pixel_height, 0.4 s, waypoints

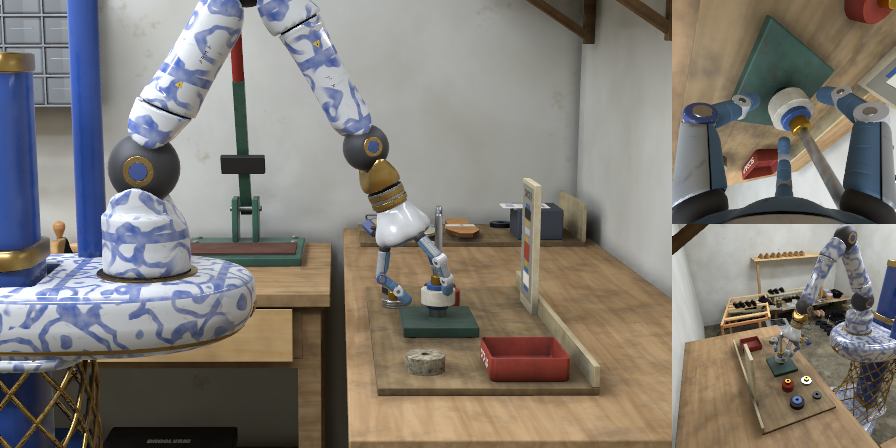R 149 376 1647, 41 91 2, 91 -41 5, 75, tips 0 -39 146, 43 24 146, -42 25 147. Base. Camera 457, 0 16 99, 100 0 0

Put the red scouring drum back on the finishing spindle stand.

R429195231498500548507t500491501i499500500m500500500 B500500500
